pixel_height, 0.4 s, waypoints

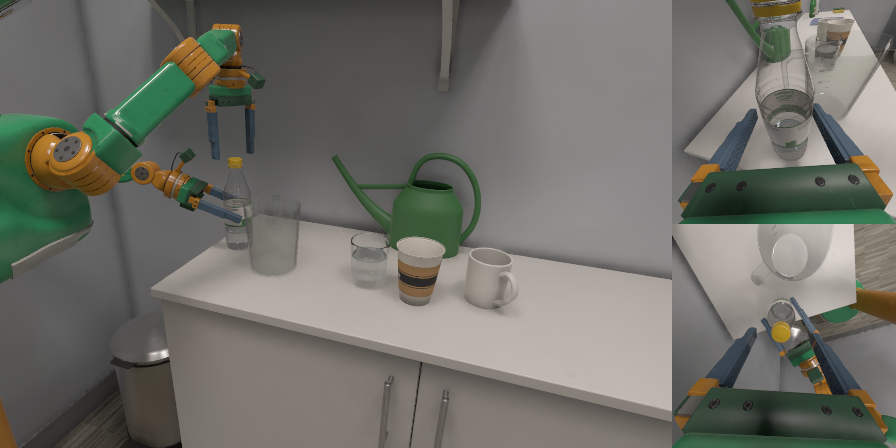R -220 207 919, -1 100 -1, -66 -1 -75, 80. L -214 353 929, 93 38 -1, -1 0 -100, 80. Camera 442, 1 38 93, 100 -3 0

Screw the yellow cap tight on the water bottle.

R221138266500500500500 L212197119500500500500
